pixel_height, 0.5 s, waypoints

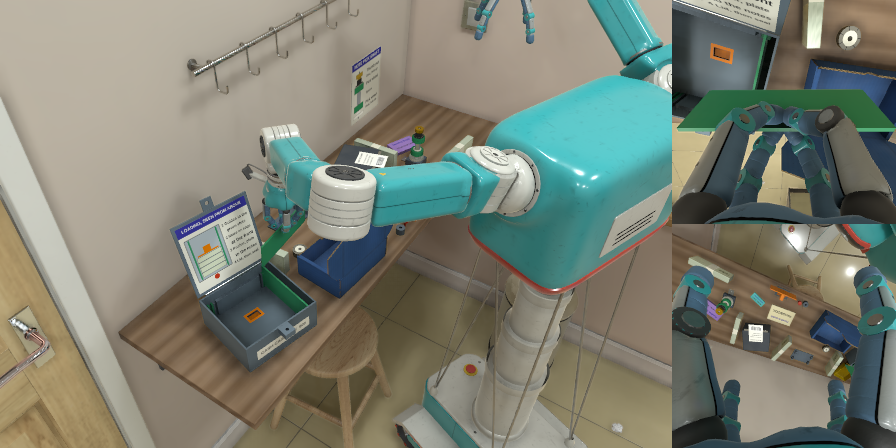R 353 476 1169, 0 100 0, -82 0 -57, 126, tips 0 -73 123, 72 0 123, 0 72 123, -72 0 123. L -114 801 903, -4 100 4, -25 -5 97, 2, tips 0 7 122, 8 0 123, 0 -8 122, -8 0 123. Base. Camera 1011, 0 66 75, 100 0 0

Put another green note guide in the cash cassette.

R502026535 L267234219498563504498t500476481i464500464m500534466r535500468
